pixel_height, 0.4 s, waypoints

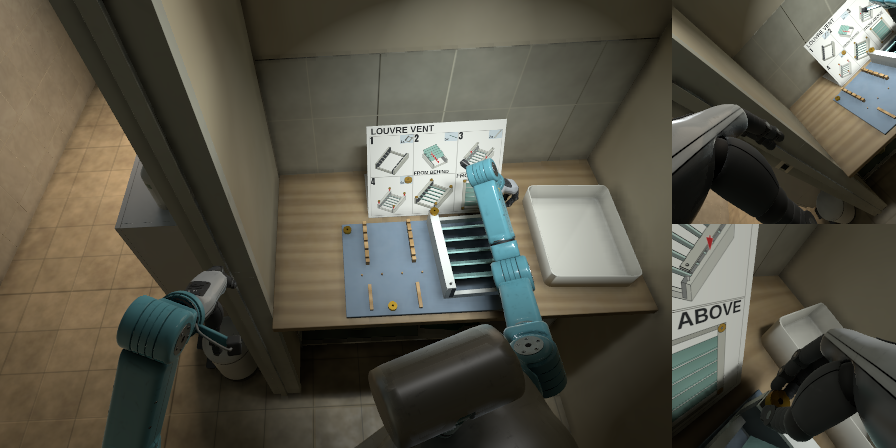R 450 1121 844, 0 100 1, 96 0 28, 18, tips 16 31 123, 22 62 124, 4 65 125. L -218 707 313, 0 100 0, -3 0 -100, 96, tips 15 12 123, 21 -106 124, 4 -106 125. Base. Camera 1216, -3 82 57, 100 4 0

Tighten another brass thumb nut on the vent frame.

R496203095500505499501t499499500i500501500m500501500 L222314509500500500500 B500500500
